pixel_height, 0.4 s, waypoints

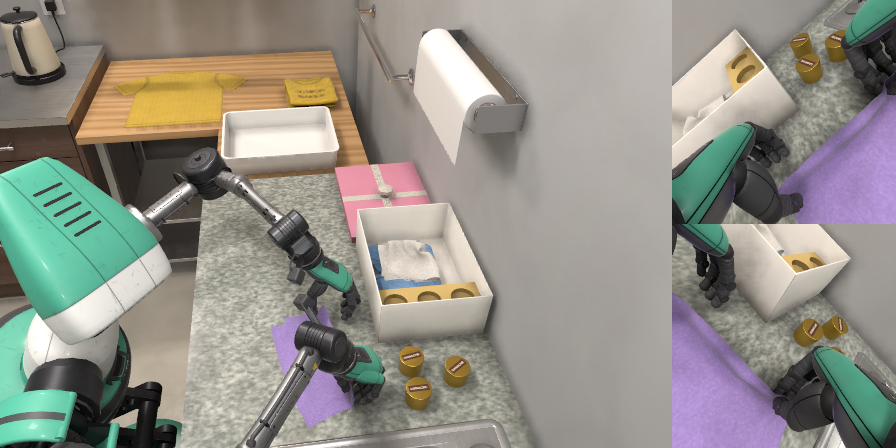R 30 866 570, -18 98 -1, 88 16 44, 0, tips 15 39 123, 21 52 126, 4 51 125, -13 47 122, -28 49 109. L -9 859 744, -13 99 -7, -99 -13 -4, 49, tips 15 -15 124, 21 -79 125, 4 -78 125, -12 -78 122, -28 -81 110. Base. Camera 890, 0 64 77, 100 0 0

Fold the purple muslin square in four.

R349384024t500506498i500494498m500498499r500501500l500500500 L324307042500505491506t500502500i500496500m500496500r500496500l501497499 B500500500
